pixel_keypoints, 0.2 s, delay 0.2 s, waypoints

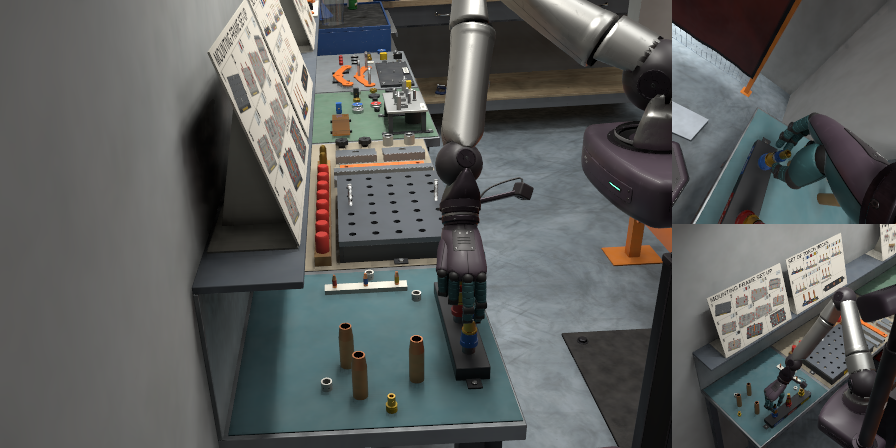R 218 138 1144, 6 89 44, -8 45 -89, 22, tips 15 28 124, 24 65 126, 6 65 125, -10 40 66, -21 39 60. Base. Camera 753, -6 -89 -45

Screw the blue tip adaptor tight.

R634528500632617496633634504t500505500i500494500m500495500r500500500l501500500 B500501500
